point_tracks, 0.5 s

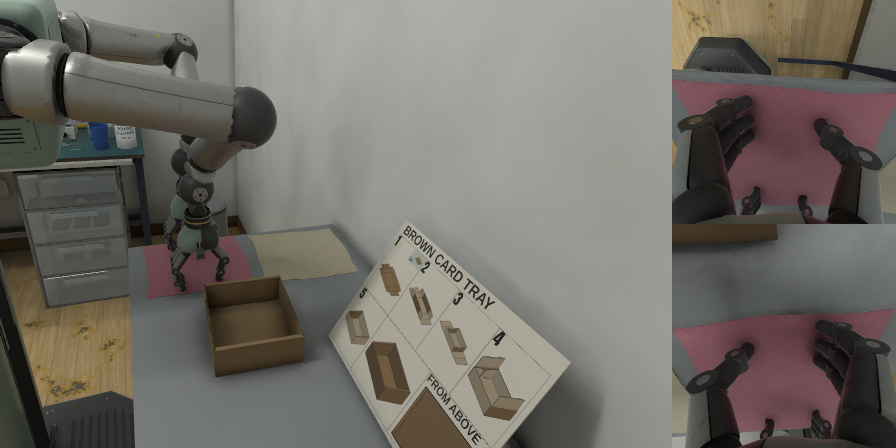R -329 130 1134, -9 89 45, -93 9 -36, 69, tips 0 -44 145, 23 43 147, 0 43 147, -23 42 147. L -396 53 1275, -9 89 44, 93 -8 36, 69, tips 0 44 145, 23 -43 147, 0 -42 147, -23 -42 147. Base. Camera 670, 8 -89 -45
0: (197.5, 232.9, 1.081)
1: (218.3, 274.1, 1.151)
2: (180.2, 278.9, 1.118)
3: (0.000, -0.044, 0.145)
4: (0.023, 0.043, 0.147)
5: (0.000, 0.043, 0.147)
6: (-0.023, 0.042, 0.147)
10: (188.0, 202.2, 1.222)
11: (206.8, 240.7, 1.292)
12: (172.9, 243.9, 1.259)
13: (0.000, 0.044, 0.145)
14: (0.023, -0.043, 0.147)
15: (0.000, -0.042, 0.147)
16: (-0.023, -0.042, 0.147)
base: (0.000, 0.000, 0.000)

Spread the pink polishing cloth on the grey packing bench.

0: (198.0, 234.3, 1.083)
1: (214.0, 276.0, 1.149)
2: (185.1, 279.5, 1.124)
3: (0.000, -0.039, 0.145)
4: (0.023, 0.035, 0.146)
5: (0.000, 0.035, 0.147)
6: (-0.023, 0.034, 0.147)
10: (188.4, 202.8, 1.224)
11: (202.7, 241.7, 1.289)
12: (177.5, 243.9, 1.265)
13: (0.000, 0.038, 0.145)
14: (0.023, -0.036, 0.146)
15: (0.000, -0.035, 0.147)
16: (-0.023, -0.035, 0.147)
